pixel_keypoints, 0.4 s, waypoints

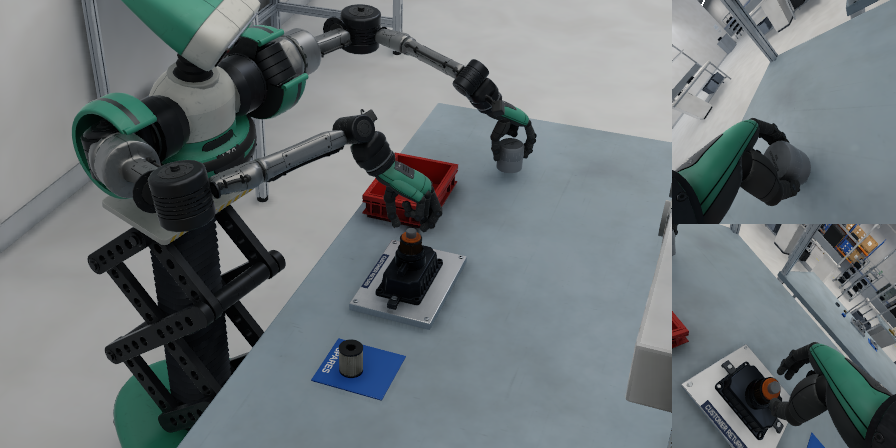R 138 -4 1830, 1 84 55, 99 5 -10, 36, tips 15 21 124, 24 71 125, 6 72 125, -10 40 66, -21 39 60. L 394 -159 2221, 1 83 55, -95 18 -24, 50, tips 14 -14 124, 24 -79 125, 5 -80 125, -10 -43 56, -22 -41 51. Base. Camera 1151, -2 -84 -55

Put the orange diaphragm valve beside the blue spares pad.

R575420505561503505586505505t500504500i500496500m500496500r500500501l501500500 L677322500661396501683390499t505453483i497525494m500523493r500501500l500500500 B500500500
